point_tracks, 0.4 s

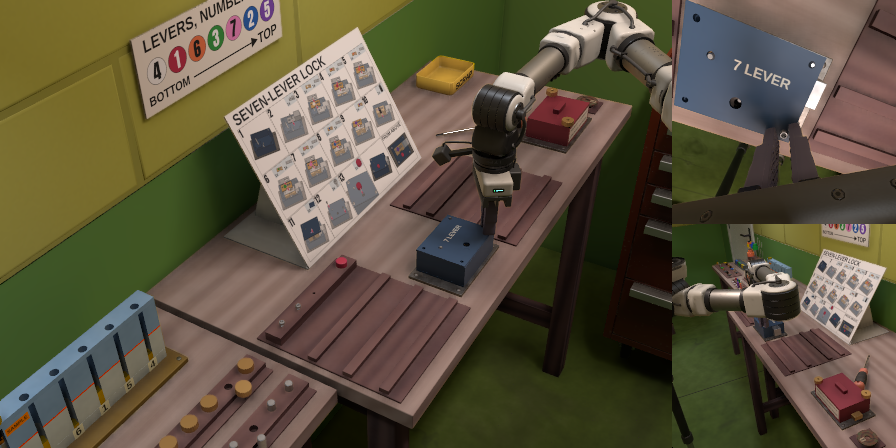R 263 0 1388, 4 81 58, -1 -58 81, 13. Base. Camera 882, -4 -81 -59
0: (492.0, 163.9, 1.318)
1: (488.7, 228.8, 1.375)
2: (485.6, 217.8, 1.401)
base: (0.000, 0.000, 0.000)

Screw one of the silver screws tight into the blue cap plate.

0: (491.9, 163.8, 1.318)
1: (487.9, 226.6, 1.380)
2: (486.1, 219.9, 1.396)
